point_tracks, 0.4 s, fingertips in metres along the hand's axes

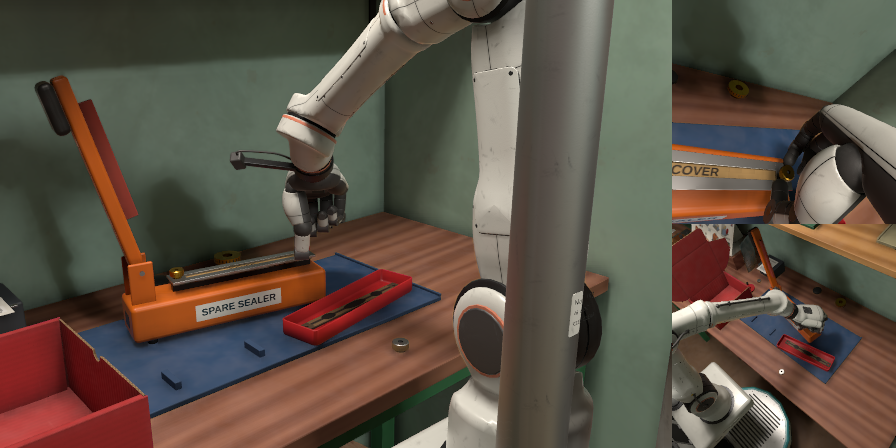R -58 53 1187, 1 94 34, -3 -34 94, 10, tips 27 45 154, 24 92 157, 9 62 106, -14 57 94, -31 55 84. Camera 507, -1 -95 -30
0: (300.5, 188.2, 1.147)
1: (302.4, 256.0, 1.173)
2: (302.7, 249.6, 1.201)
3 thumb: (0.027, 0.045, 0.154)
4 index: (0.024, 0.092, 0.157)
5 middle: (0.009, 0.062, 0.106)
6 ring: (-0.014, 0.057, 0.094)
7 little: (-0.031, 0.055, 0.084)

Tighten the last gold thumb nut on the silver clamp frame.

0: (303.6, 189.5, 1.144)
1: (305.5, 257.7, 1.169)
2: (305.8, 251.0, 1.198)
3 thumb: (0.025, 0.043, 0.154)
4 index: (0.025, 0.090, 0.156)
7 little: (-0.030, 0.055, 0.084)
